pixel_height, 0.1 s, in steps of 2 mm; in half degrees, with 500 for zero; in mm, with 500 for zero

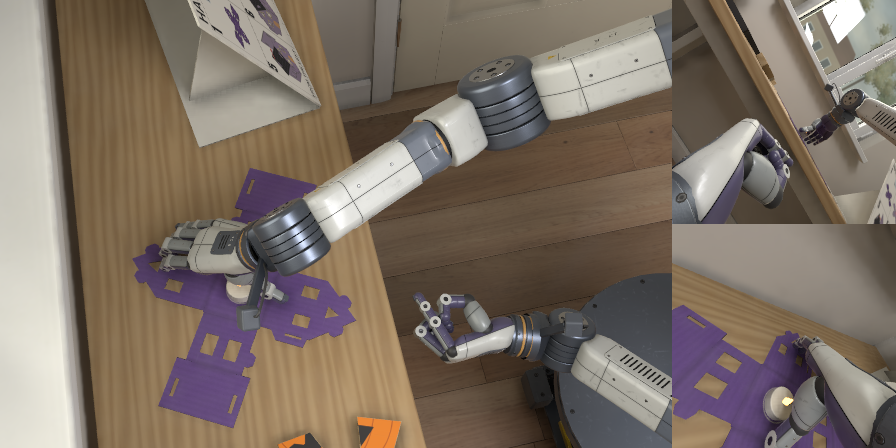R -165 1113 445, 0 100 1, -95 0 31, 96, tips 15 -36 106, 21 130 107, 4 130 108, -13 131 105, -31 125 83. L 106 1151 434, -75 -22 63, 64 0 77, 0, tips 21 -44 80, 18 -48 125, 6 -44 74, -10 -40 66, -22 -39 60. Camera 1835, -1 90 43, 100 1 0

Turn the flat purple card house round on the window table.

R224285355499500501500t500500500i500500500m500500500r500500500l500500500 L420299342t500500500i500499500m500500501r500500500l500500500
